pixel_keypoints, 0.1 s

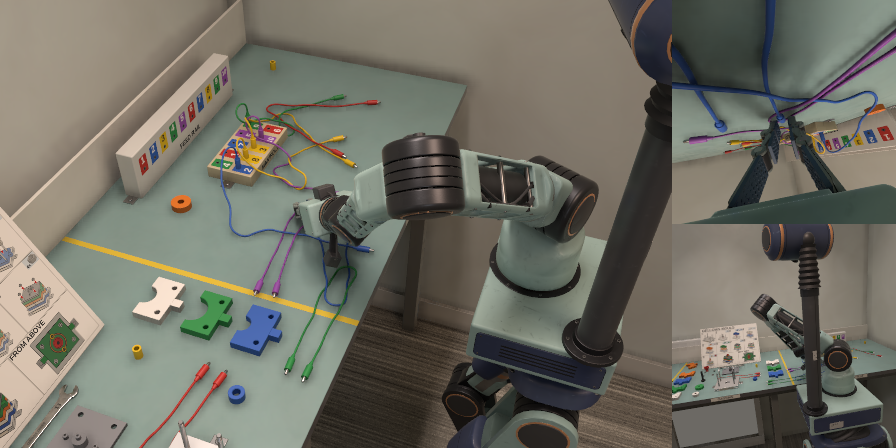R -59 -33 1468, -33 -9 94, -92 28 -29, 16. Base. Camera 1928, 0 -74 -68

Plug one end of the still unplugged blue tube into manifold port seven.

R485483499476472499459480499
